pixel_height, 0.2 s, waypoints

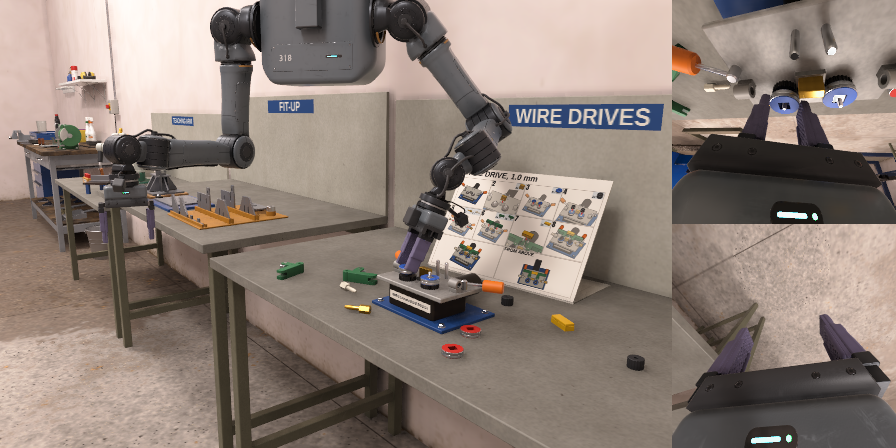R -507 305 1304, 0 100 -4, -92 -2 -40, 94. L 154 335 1153, -39 91 -10, 25 0 -97, 39. Base. Camera 442, 0 21 98, 100 1 0

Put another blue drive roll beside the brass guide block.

R128235137 L407264102500500500461 B500500500
